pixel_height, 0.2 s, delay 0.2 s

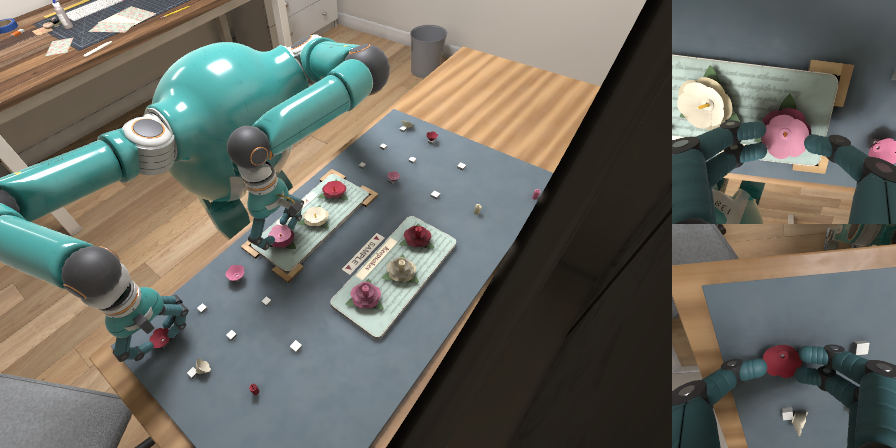R -372 688 319, 1 100 3, 68 -3 74, 28, tips 0 -25 129, 12 22 130, -12 18 131. L -167 669 540, 5 100 -1, -60 3 -80, 35, tips 0 28 129, 12 -25 131, -12 -24 130. Base. Camera 715, -6 77 64, 100 7 0

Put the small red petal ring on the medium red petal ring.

R162332041500500500497t500502500i500499500m500498499 L280234041500500500508t500504500i500495500m500495500 B500500500
